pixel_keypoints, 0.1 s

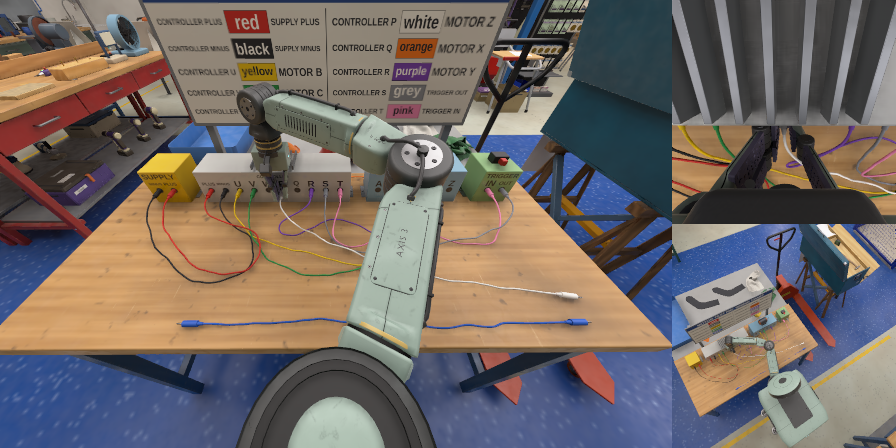R -163 -91 661, 0 68 73, 100 -1 0, 12. Base. Head 0 46. Camera 476, 0 -69 -72

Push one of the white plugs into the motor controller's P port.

R436395512442450511448450511 B500500500 E501500
